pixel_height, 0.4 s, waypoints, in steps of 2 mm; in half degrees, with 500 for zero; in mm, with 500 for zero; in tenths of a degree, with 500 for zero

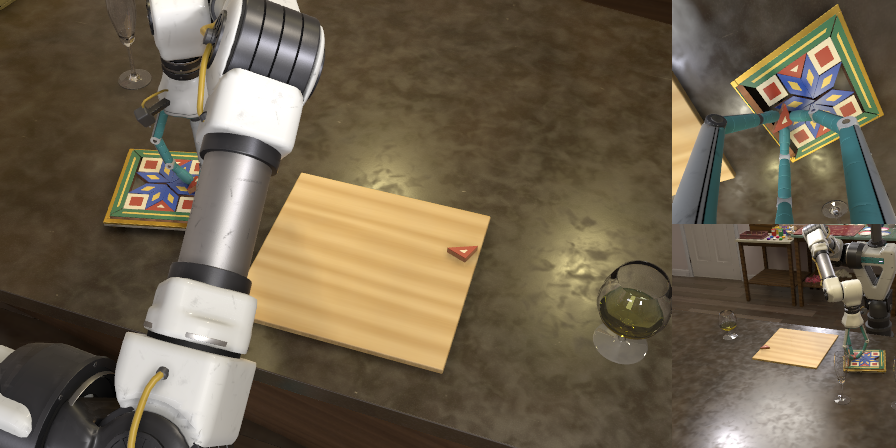R -206 960 1027, -1 100 -1, -37 0 93, 16, tips 0 -13 199, 12 9 200, -12 8 199. Base. Camera 1820, 0 72 70, 100 0 0

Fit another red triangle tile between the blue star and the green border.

R194177431500499500485t500503499i495496498m502495499 B500500500
